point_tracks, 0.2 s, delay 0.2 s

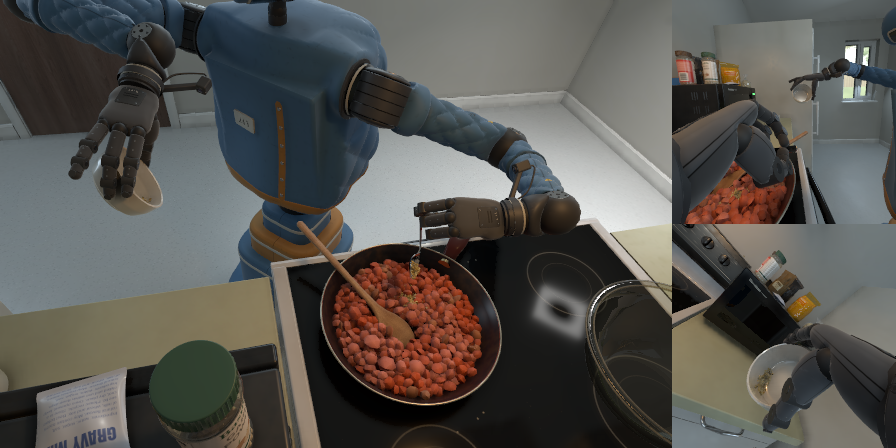R -309 -70 622, -21 93 30, 12 32 -94, 96, tips 11 -14 120, 29 110 121, 6 107 127, -22 144 97. L 147 -11 724, -73 13 67, 67 1 74, 0, tips 17 -36 108, 24 -51 109, 6 -44 68, -13 -41 61. Camera 644, 8 -68 -73
0: (137.1, 96.8, 0.586)
1: (144.6, 169.7, 0.676)
2: (117.7, 186.5, 0.567)
3: (0.011, -0.014, 0.120)
4: (0.029, 0.110, 0.121)
5: (0.006, 0.107, 0.127)
6: (-0.022, 0.144, 0.097)
10: (484.1, 206.4, 0.644)
11: (420.9, 217.1, 0.731)
12: (415.0, 216.8, 0.716)
13: (0.017, -0.036, 0.108)
14: (0.024, -0.051, 0.109)
15: (0.006, -0.044, 0.068)
16: (-0.013, -0.041, 0.061)

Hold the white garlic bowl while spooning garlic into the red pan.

0: (137.2, 96.6, 0.586)
1: (144.1, 169.8, 0.674)
2: (118.4, 185.9, 0.570)
3: (0.012, 0.003, 0.125)
4: (0.028, 0.098, 0.125)
5: (0.006, 0.094, 0.128)
10: (495.1, 224.0, 0.654)
11: (425.4, 216.9, 0.726)
12: (421.4, 216.7, 0.708)
13: (0.018, -0.040, 0.105)
14: (0.024, -0.048, 0.107)
